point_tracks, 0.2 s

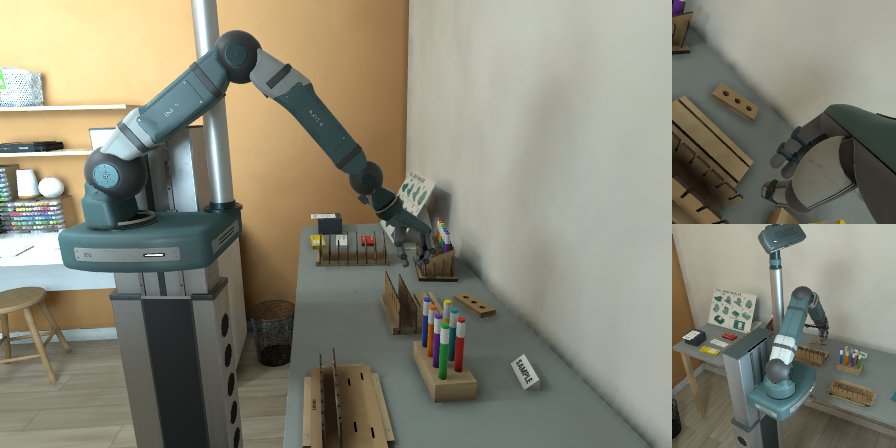R 183 89 987, 3 97 26, 99 -5 10, 15, tips 15 32 125, 21 62 126, 4 61 125. Base. Camera 534, -2 -97 -26
0: (412.5, 211.3, 0.956)
1: (404.2, 260.6, 0.985)
2: (418.5, 259.7, 0.989)
3: (0.015, 0.032, 0.125)
4: (0.021, 0.062, 0.126)
5: (0.004, 0.061, 0.125)
base: (0.000, 0.000, 0.000)

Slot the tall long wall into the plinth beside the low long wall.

0: (412.6, 211.4, 0.955)
1: (404.3, 260.7, 0.985)
2: (418.5, 259.8, 0.988)
base: (-0.047, 0.000, 0.000)
